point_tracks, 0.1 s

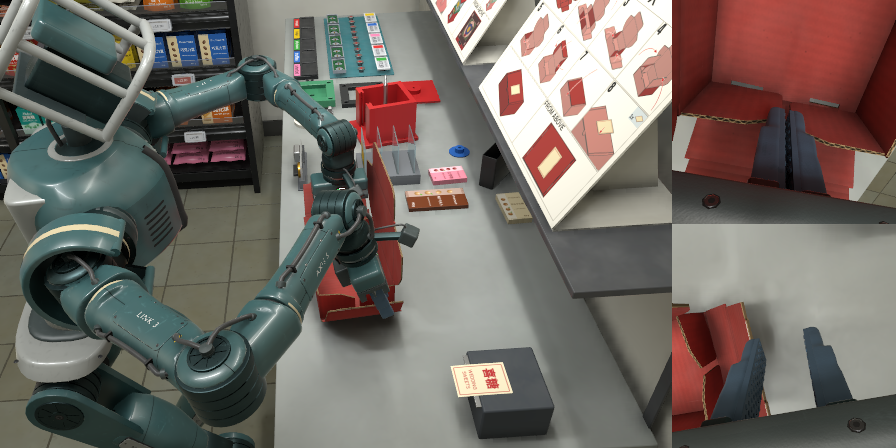R 77 127 1020, 36 70 62, 16 61 -77, 30. L 11 -2 1324, 4 78 62, -99 13 -9, 2. Base. Camera 889, -4 -78 -62
0: (357.6, 251.7, 0.945)
1: (378.9, 289.9, 1.039)
2: (385.5, 311.6, 1.000)
10: (337.8, 175.2, 1.249)
11: (334.9, 222.6, 1.323)
12: (345.0, 221.3, 1.325)
base: (0.000, 0.000, 0.000)

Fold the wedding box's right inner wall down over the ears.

0: (367.5, 272.8, 0.948)
1: (388.5, 309.1, 1.041)
2: (395.5, 331.4, 1.002)
10: (339.1, 180.4, 1.259)
11: (334.3, 227.2, 1.333)
12: (347.1, 225.6, 1.335)
